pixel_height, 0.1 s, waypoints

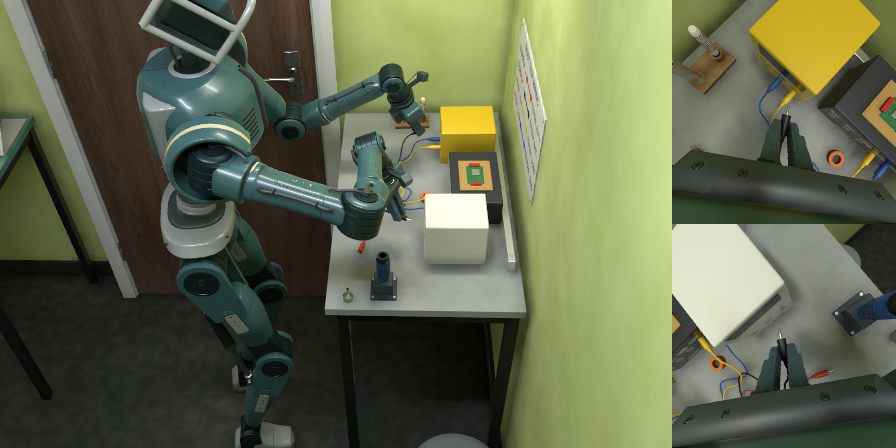R 75 1253 1313, 31 95 -8, -51 9 -86, 11. L 148 1253 1647, 34 92 17, 44 0 -90, 11. Base. Camera 1376, -4 70 72, 100 6 0

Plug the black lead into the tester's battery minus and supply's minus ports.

R401207112503469497489 L425142113498535499489 B500500500
